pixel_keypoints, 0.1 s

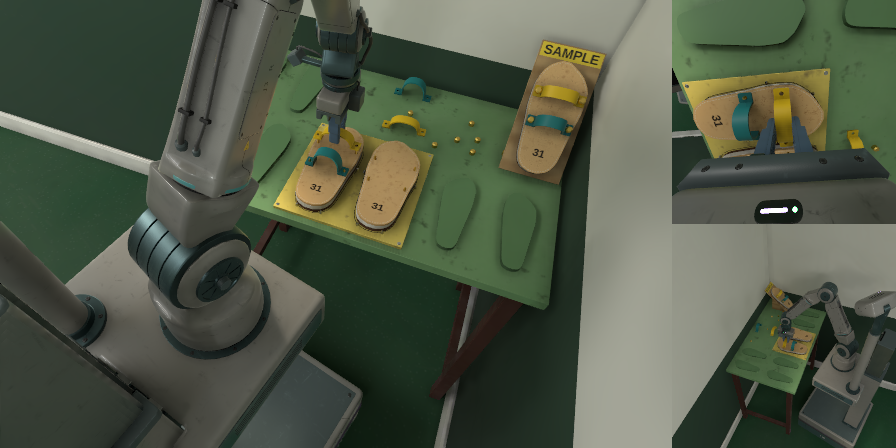R 3 -184 897, -3 58 81, 35 -76 55, 21. Base. Camera 700, 3 -58 -82

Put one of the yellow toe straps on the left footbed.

R503290503498372505503356500 B500500500
